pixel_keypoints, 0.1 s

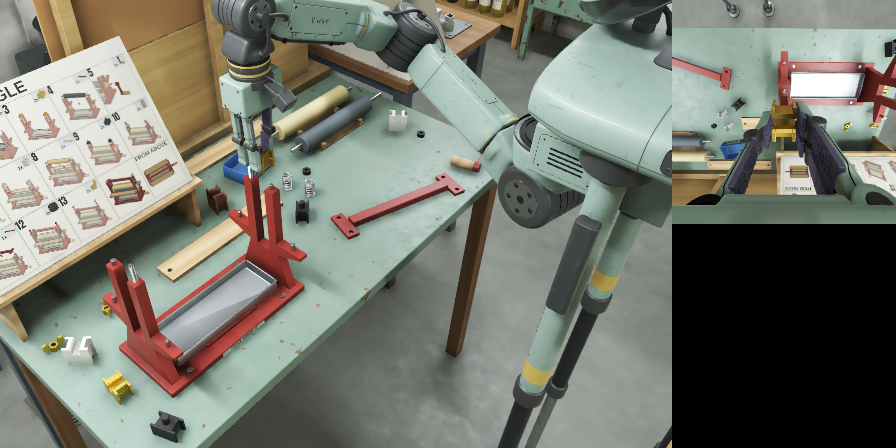R -128 -118 1064, 0 74 67, -65 51 -56, 27. Base. Camera 928, 0 -74 -67

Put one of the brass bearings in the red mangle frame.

R417307509432392507414410510 B500500500
